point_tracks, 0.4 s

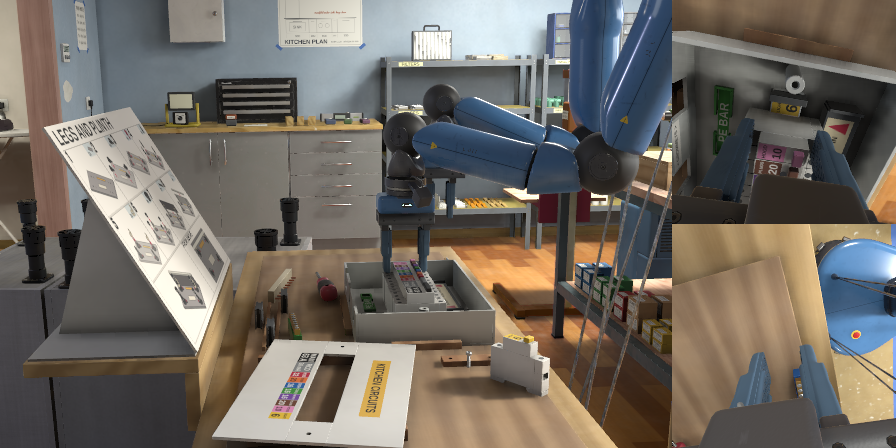R 215 -25 1567, 1 98 21, 100 -1 -3, 29. L 119 69 1314, 1 98 20, 100 -2 4, 52. Base. Camera 414, -1 -98 -20
0: (439.8, 153.0, 1.542)
1: (427.1, 210.9, 1.567)
2: (450.7, 210.8, 1.566)
10: (404.2, 194.5, 1.290)
11: (424.3, 262.3, 1.316)
12: (383.1, 263.2, 1.313)
base: (0.000, 0.000, 0.000)

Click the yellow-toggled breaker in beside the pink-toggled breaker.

0: (439.7, 153.1, 1.542)
1: (427.0, 211.0, 1.568)
2: (450.5, 210.9, 1.566)
10: (404.3, 193.5, 1.290)
11: (424.3, 261.4, 1.316)
12: (383.1, 262.3, 1.313)
